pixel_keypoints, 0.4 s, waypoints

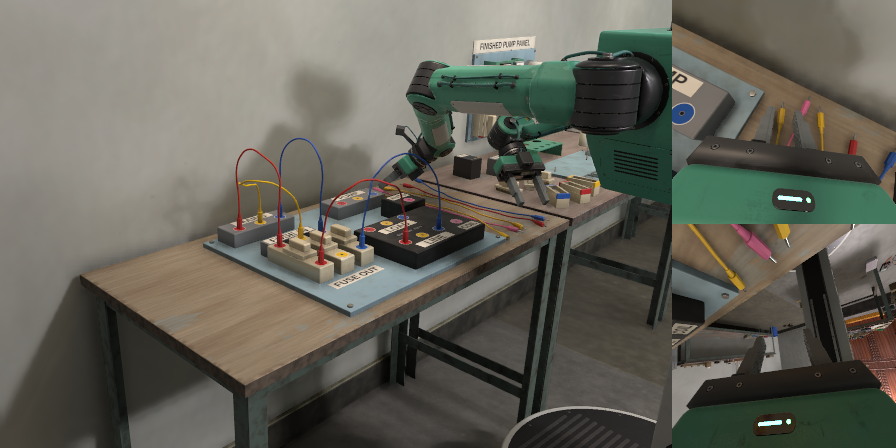R 474 -58 1545, 19 84 -50, 97 -7 25, 56. L 143 -120 1860, -67 52 53, 44 -30 85, 27. Base. Camera 558, 2 -94 -34

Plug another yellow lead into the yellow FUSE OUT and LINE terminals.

R677404500 L575419507548450506542457506 B500500500
